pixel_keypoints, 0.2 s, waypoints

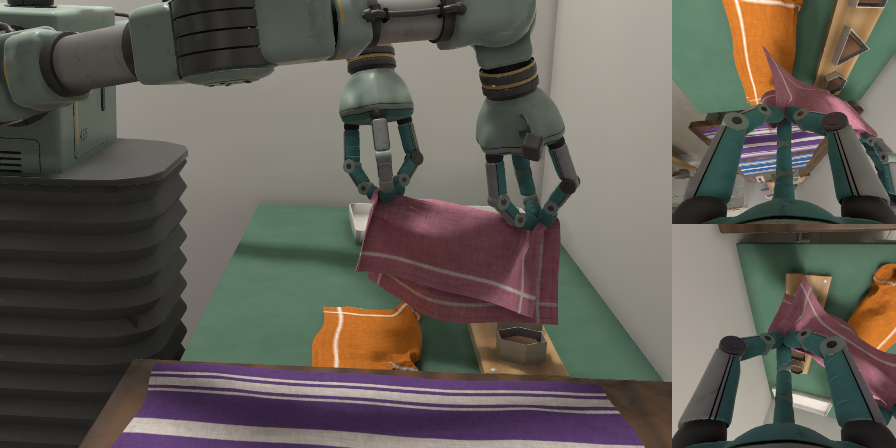R 223 -7 1077, 25 89 37, -84 1 55, 2, tips 0 -9 144, 7 4 143, -8 5 143. L 62 -38 1177, 11 99 -4, 88 -8 48, 4, tips 0 10 145, 8 -4 144, -9 -5 144. Base. Camera 433, 3 -97 -24

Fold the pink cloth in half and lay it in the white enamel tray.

R683343485713492488697494485t500508496i491495495m510494494 L536312482555458479543460479t500490495i488507493m510505494 B500500500
